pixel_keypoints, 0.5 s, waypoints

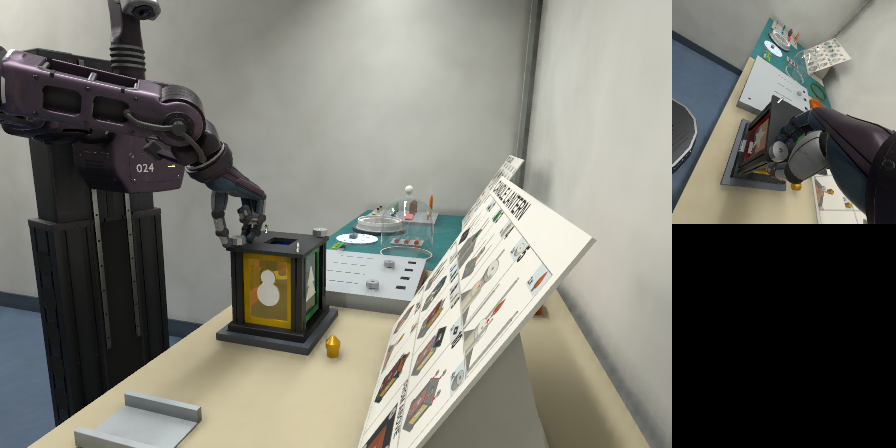R -152 20 653, -3 98 21, 62 -15 77, 26, tips 12 20 104, 20 59 105, 5 59 105, -8 34 55, -18 33 50. Base. Camera 287, 2 -98 -20

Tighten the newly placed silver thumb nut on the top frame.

R399401501392522503409513504t500500500i500500500m500500500r500500500l500500500 B500500500
